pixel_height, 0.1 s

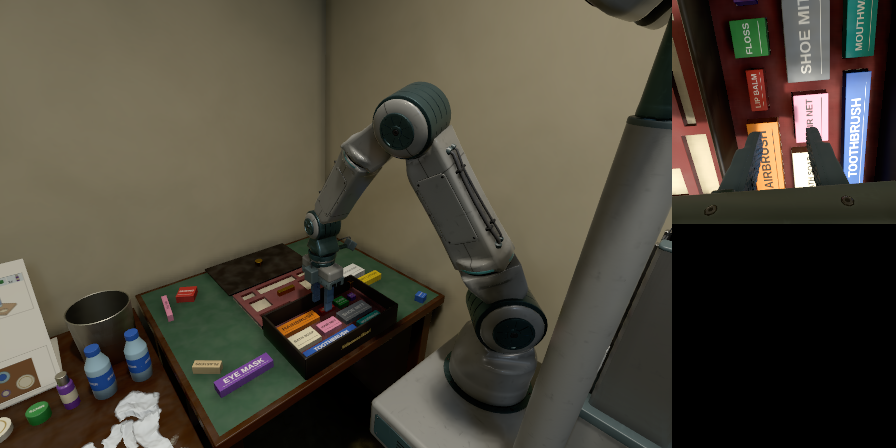R -27 558 744, -1 100 0, 65 0 -76, 39. Base. Camera 638, 1 41 91, 100 -2 0

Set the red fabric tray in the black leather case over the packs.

R311287093500500500484 B500500500
